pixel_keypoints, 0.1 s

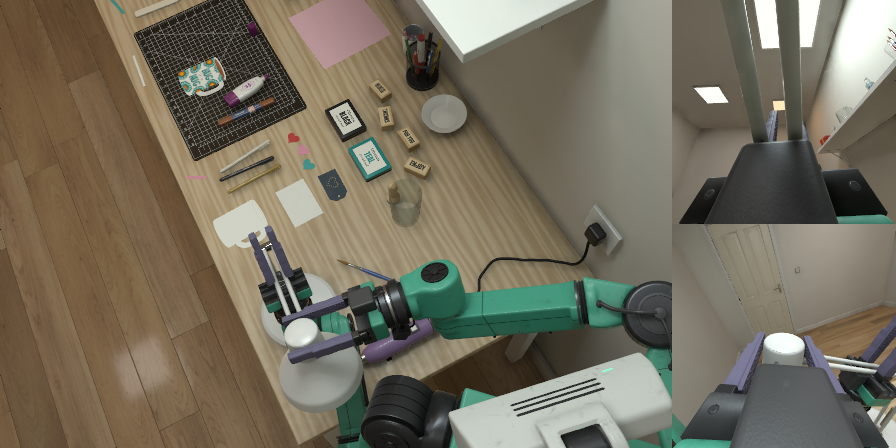R -63 170 1020, -94 33 8, -18 -68 71, 55. L -119 22 1114, -27 -78 -56, 92 -38 9, 17. Camera 1423, -10 -41 -91

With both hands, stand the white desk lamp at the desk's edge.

R533629500461697502454644496 L449597497432514497420520498
